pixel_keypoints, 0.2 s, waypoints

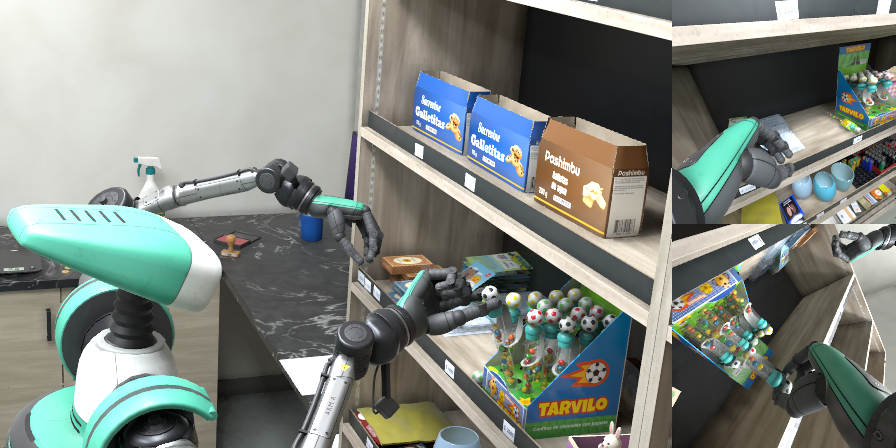R 213 105 1476, 98 -21 -5, -2 -32 95, 7, tips 15 32 124, 15 64 125, 7 43 67, -10 42 60, -22 41 54. L 50 57 1894, 33 93 -19, -94 31 -13, 5, tips 15 -37 125, 21 -57 125, 4 -57 125, -13 -57 122, -28 -60 109. Base. Camera 745, 5 -95 -30

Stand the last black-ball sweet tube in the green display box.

R578642505663617507661609502t500503499i501495499m500500500r500500499l501500499 L505454500519551500536542500t500500500i500500500m500500500r500500500l500500500
